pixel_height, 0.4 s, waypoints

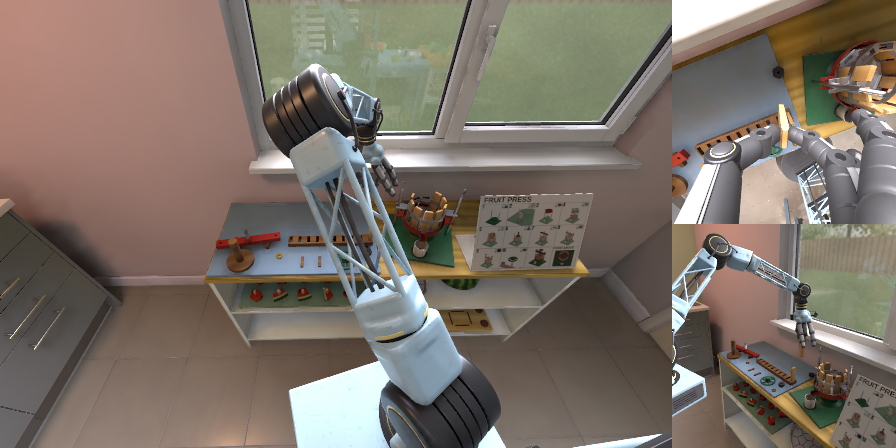R 123 649 832, 11 99 -2, 92 -11 -38, 4, tips 0 -15 175, 30 96 176, 0 13 177, -30 102 174. Camera 918, 0 72 69, 100 0 0

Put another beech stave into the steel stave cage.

R383171297502533503496t500512495i500499500m500479490r500506496
